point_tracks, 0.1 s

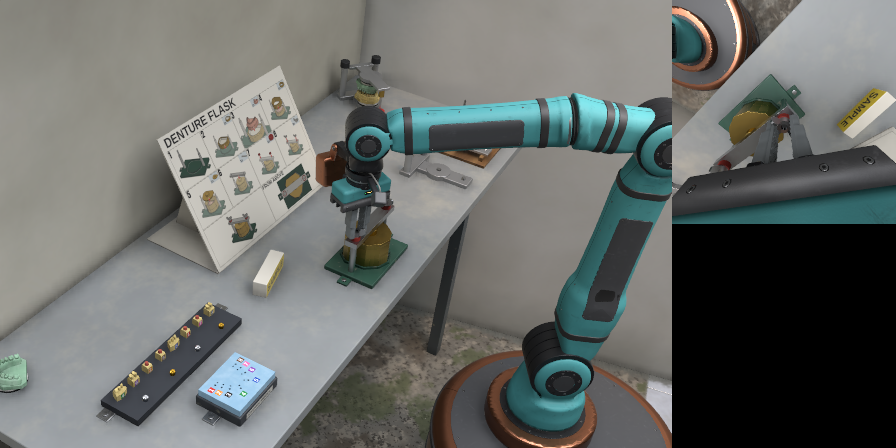R 41 12 1713, -8 80 59, -84 26 -48, 17. Camera 1142, 8 -80 -59
0: (361.2, 179.4, 1.642)
1: (362.8, 226.6, 1.722)
2: (347.5, 231.6, 1.704)

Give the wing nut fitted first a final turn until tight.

0: (361.0, 179.2, 1.643)
1: (361.6, 229.6, 1.714)
2: (348.4, 228.2, 1.714)
